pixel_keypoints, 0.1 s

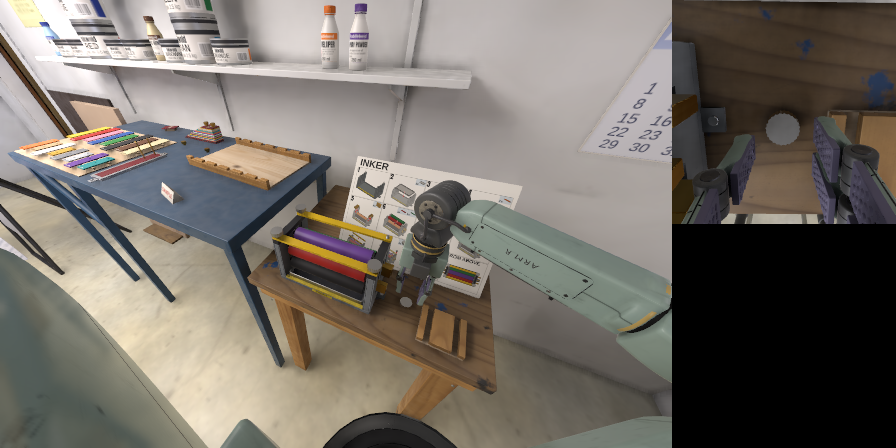R 180 157 538, 0 77 63, 91 27 -33, 40. Base. Head 32 39. Camera 1355, 0 -77 -64

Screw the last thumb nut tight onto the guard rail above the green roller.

R585547504560590504585604504
